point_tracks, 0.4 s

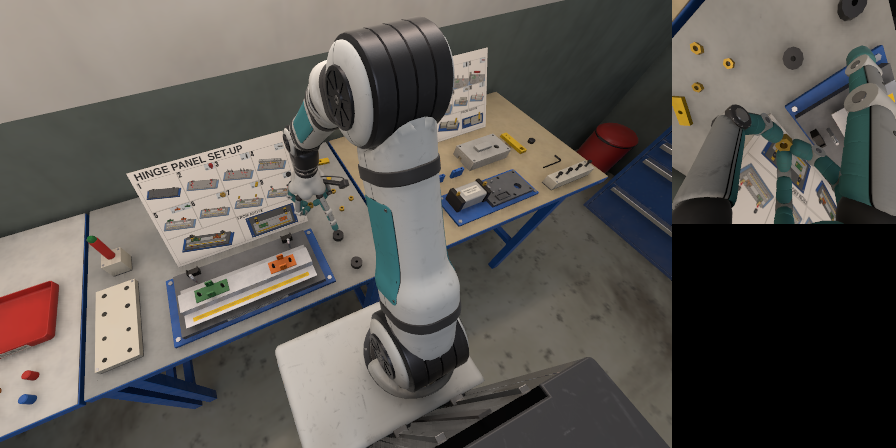R -75 -51 875, 1 57 82, -90 36 -24, 15, tips 0 -16 132, 100 -33 140, 9 12 132, -9 12 132, -99 -32 140. Base. Head -23 55. Camera 818, 0 -57 -82
0: (306.3, 177.5, 0.776)
1: (315.1, 203.6, 0.879)
2: (304.3, 207.6, 0.870)
3: (0.000, -0.016, 0.132)
4: (0.100, -0.033, 0.140)
5: (0.009, 0.012, 0.132)
6: (-0.009, 0.012, 0.132)
7: (-0.099, -0.032, 0.140)
base: (0.000, 0.000, 0.000)
head: (-0.409, 0.968)

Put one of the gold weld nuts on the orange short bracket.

0: (289.3, 196.2, 0.736)
1: (298.4, 223.8, 0.834)
2: (291.4, 223.5, 0.835)
3: (0.000, -0.012, 0.130)
4: (0.094, -0.030, 0.143)
5: (0.009, 0.011, 0.131)
6: (-0.007, 0.010, 0.130)
7: (-0.103, -0.034, 0.138)
